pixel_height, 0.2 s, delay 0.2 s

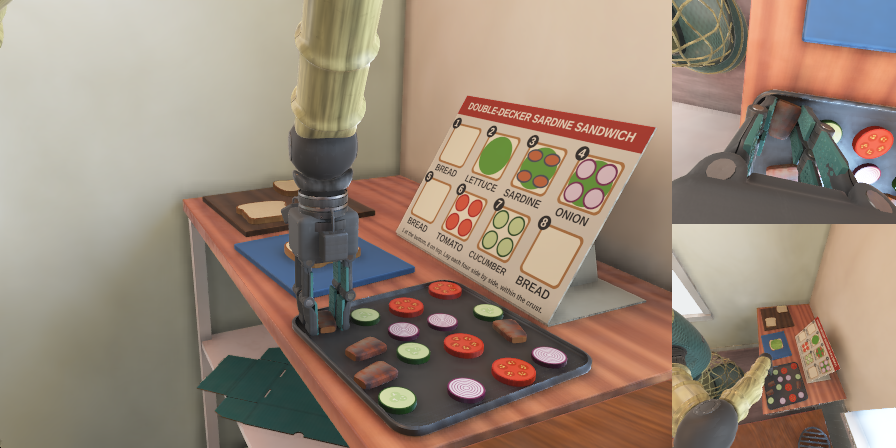R -16 371 734, 0 100 0, 94 0 35, 31. Base. Camera 394, 0 32 95, 100 0 0

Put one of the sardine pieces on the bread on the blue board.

R323304034500500500499 B500500500
